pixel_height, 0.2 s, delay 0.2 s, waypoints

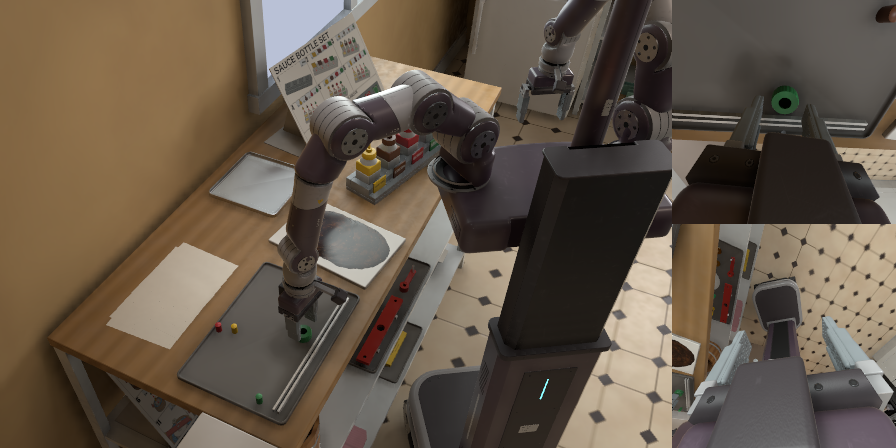R 516 903 1374, 0 100 0, 99 0 12, 94. L -67 1119 882, 1 100 0, 54 -1 84, 52. Base. Camera 1165, 0 68 73, 100 0 0

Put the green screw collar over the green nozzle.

R540114262 L302331020 B500500500
